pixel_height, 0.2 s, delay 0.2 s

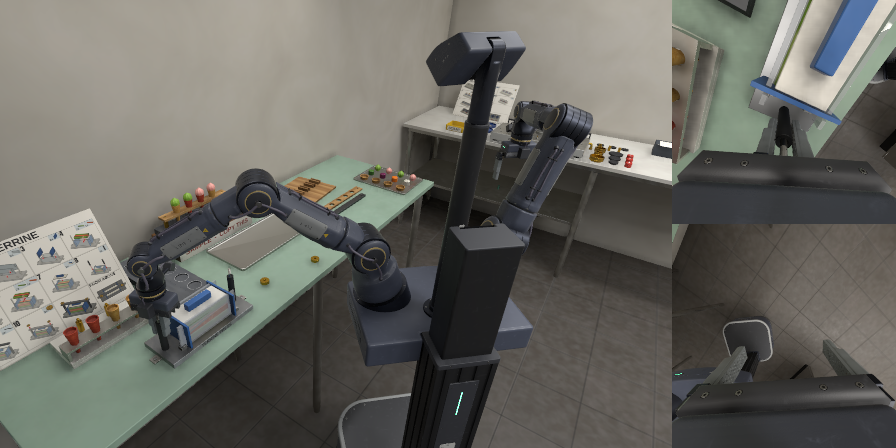R 641 573 1359, 0 100 0, 99 0 17, 110. L -436 804 802, 0 100 -1, 97 0 -26, 20. Base. Camera 888, 2 50 86, 100 -3 0

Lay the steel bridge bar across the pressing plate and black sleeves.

R510174316 L160328087500500500514 B500500500
